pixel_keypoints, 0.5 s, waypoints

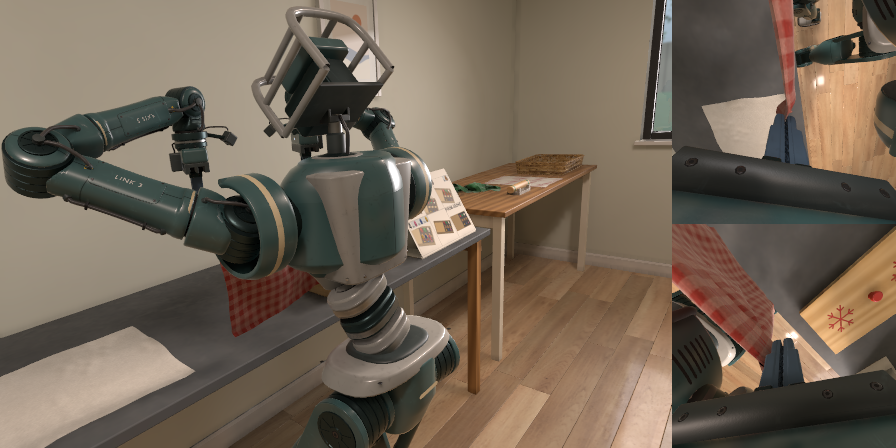R -74 -115 1135, 7 97 24, -29 -21 93, 2. L -287 -39 921, 7 97 25, 40 20 -90, 2. Base. Camera 1336, -8 -97 -25

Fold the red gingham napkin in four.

R455392541461459537458457542 L347420550356502552355500545 B500500500
